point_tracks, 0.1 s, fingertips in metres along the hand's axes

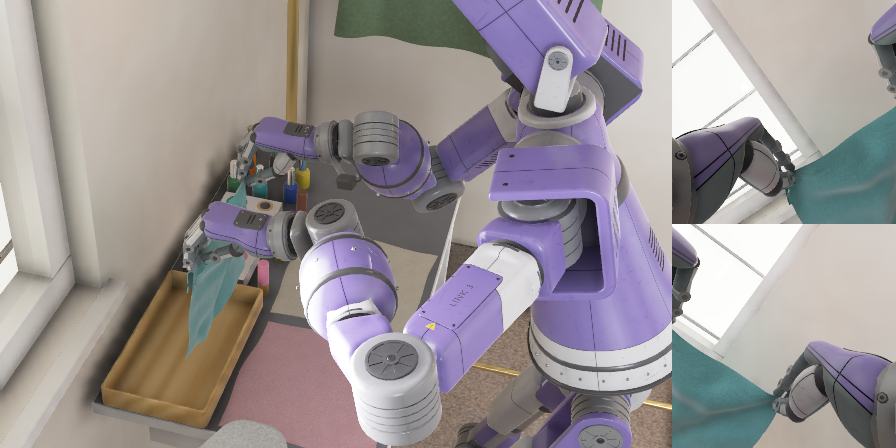R -140 -78 1615, -59 52 61, -76 -60 -22, 0, tips 16 34 124, 21 49 125, 4 47 125, -13 47 121. L -191 42 1463, -59 52 61, 77 60 22, 0, tips 18 -37 124, 22 -50 126, 4 -45 124, -13 -47 122. Base. Camera 1281, 4 -78 -63
0: (288.2, 128.0, 1.542)
1: (249.4, 176.9, 1.617)
2: (239.3, 169.0, 1.613)
3 thumb: (0.016, 0.034, 0.124)
4 index: (0.021, 0.049, 0.125)
5 middle: (0.004, 0.047, 0.125)
6 ring: (-0.013, 0.047, 0.121)
10: (245.4, 207.5, 1.390)
11: (205.0, 257.1, 1.466)
12: (193.7, 248.6, 1.461)
13 thumb: (0.018, -0.037, 0.124)
14 index: (0.022, -0.050, 0.126)
15 middle: (0.004, -0.045, 0.124)
16 ring: (-0.013, -0.047, 0.122)
base: (0.000, 0.000, 0.000)

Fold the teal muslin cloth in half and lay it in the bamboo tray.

0: (288.3, 128.0, 1.542)
1: (249.5, 176.9, 1.617)
2: (239.4, 168.9, 1.613)
3 thumb: (0.017, 0.047, 0.120)
4 index: (0.020, 0.040, 0.121)
5 middle: (0.004, 0.042, 0.123)
10: (245.5, 207.4, 1.390)
11: (205.1, 257.0, 1.466)
12: (193.8, 248.5, 1.461)
13 thumb: (0.017, -0.049, 0.119)
14 index: (0.020, -0.041, 0.122)
15 middle: (0.005, -0.042, 0.123)
